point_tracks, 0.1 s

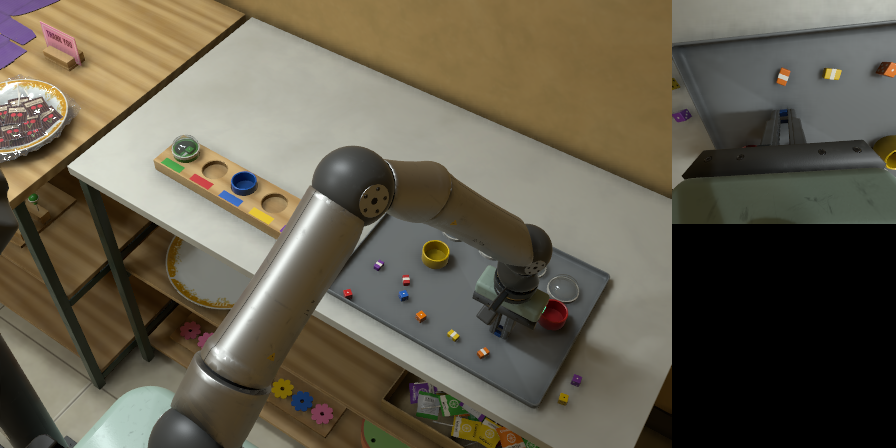R 284 180 1361, -1 64 77, -83 -44 35, 11. Base. Camera 1181, 1 -64 -77
0: (512.4, 287.4, 1.269)
1: (507.8, 331.7, 1.356)
2: (491.6, 323.0, 1.367)
base: (0.000, 0.000, 0.000)

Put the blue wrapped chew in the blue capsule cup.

0: (513.1, 285.3, 1.264)
1: (507.5, 329.3, 1.352)
2: (493.1, 321.6, 1.361)
